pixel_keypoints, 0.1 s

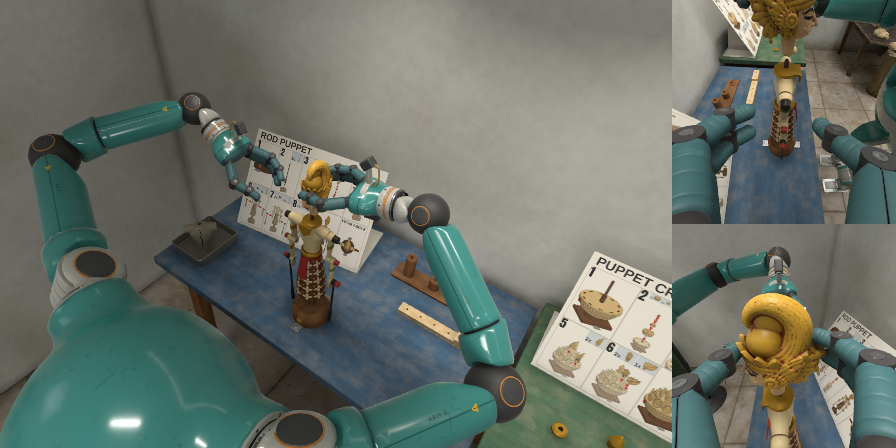R -29 -80 899, -80 -27 54, 59 -54 60, 71, tips 0 -49 145, 12 33 147, -12 45 147. L -154 -84 1001, 68 73 -1, -59 54 -60, 55, tips 0 37 146, 12 -36 147, -12 -36 146. Base. Camera 991, 4 -73 -69

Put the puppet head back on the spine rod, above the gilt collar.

R531458504469451509493423499t500517499i500485497m500485499 L390389517415456503440429507t500500500i500500500m500500500 B500500500
